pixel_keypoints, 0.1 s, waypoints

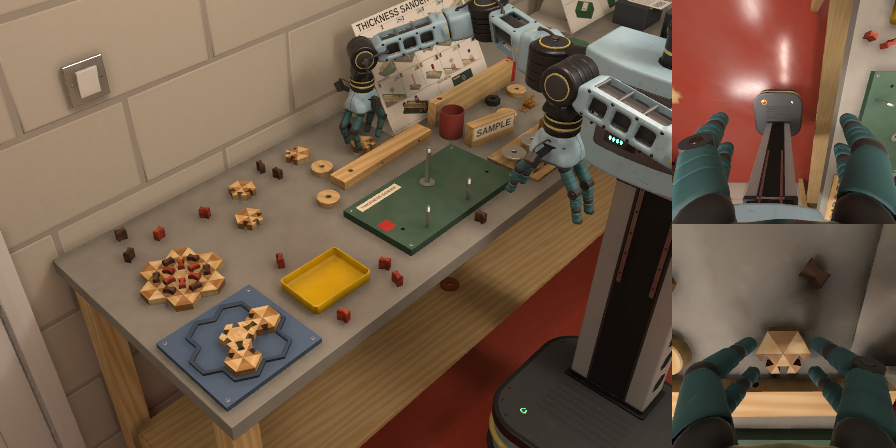R 68 -223 1858, 3 79 61, 70 -46 55, 56, tips 19 -36 131, 19 36 131, -19 36 131, -19 -36 131. L 369 -48 1274, 3 79 61, -70 -42 58, 112, tips 19 66 131, 19 -66 131, -19 -66 131, -19 66 131. Base. Camera 1001, -3 -79 -61

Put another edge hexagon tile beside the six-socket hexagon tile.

R525311506517382506535366504t500499500i500501500m500501500r500499500 L721368500 B499500500
